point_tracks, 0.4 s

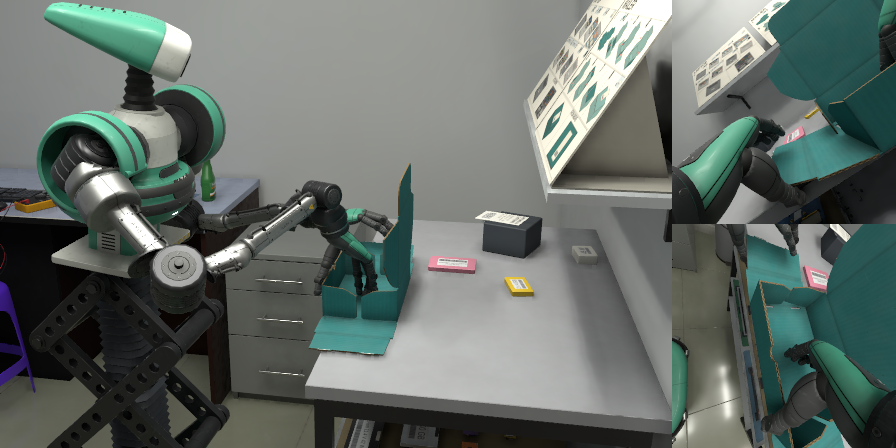R 8 136 1558, -20 97 14, 79 8 60, 96, tips 16 -7 123, 21 105 124, 4 107 125, -13 107 122, -28 103 103. L 90 57 1795, 64 77 3, -71 57 41, 89, tips 15 5 124, 21 -99 125, 4 -98 126, -13 -99 122, -27 -99 105. Base. Camera 636, -1 -95 -30
0: (350.5, 232.7, 1.541)
1: (316.2, 288.3, 1.523)
2: (360.6, 289.6, 1.592)
3: (0.016, -0.007, 0.123)
4: (0.021, 0.105, 0.124)
5: (0.004, 0.107, 0.125)
6: (-0.013, 0.107, 0.122)
7: (-0.028, 0.103, 0.103)
10: (340.6, 208.3, 1.792)
11: (356.4, 259.6, 1.818)
12: (389.6, 234.1, 1.773)
13: (0.015, 0.005, 0.124)
14: (0.021, -0.099, 0.125)
15: (0.004, -0.098, 0.126)
16: (-0.013, -0.099, 0.122)
17: (-0.027, -0.099, 0.105)
base: (0.000, 0.000, 0.000)

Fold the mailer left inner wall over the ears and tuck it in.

0: (351.4, 236.4, 1.544)
1: (315.6, 290.8, 1.523)
2: (359.4, 293.6, 1.595)
3: (0.015, -0.007, 0.123)
4: (0.021, 0.106, 0.124)
5: (0.005, 0.106, 0.126)
7: (-0.028, 0.104, 0.103)
10: (344.2, 183.4, 1.755)
11: (355.1, 237.1, 1.783)
12: (390.3, 215.3, 1.731)
13: (0.015, 0.003, 0.125)
15: (0.004, -0.098, 0.125)
17: (-0.027, -0.100, 0.105)
